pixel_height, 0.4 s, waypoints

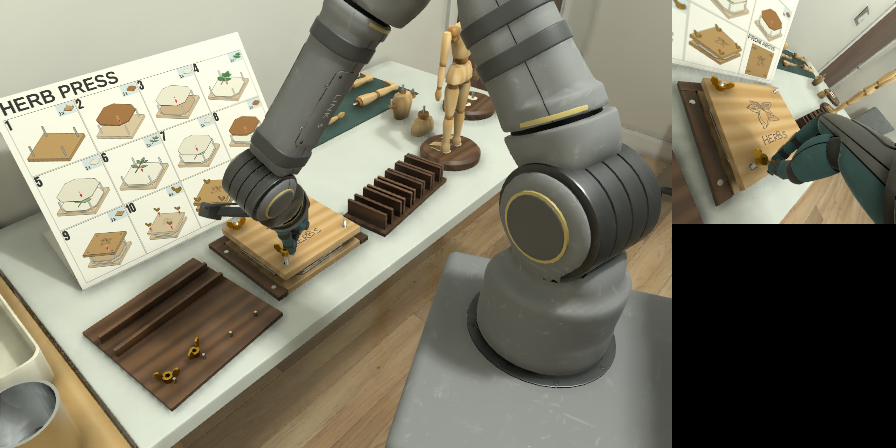R -75 507 606, -2 100 5, 30 -5 95, 0, tips 13 33 105, 15 44 105, 5 38 53. Base. Camera 586, -2 61 79, 100 2 0

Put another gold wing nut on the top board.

R293249068t502510497i501491496m500500500 B500500500
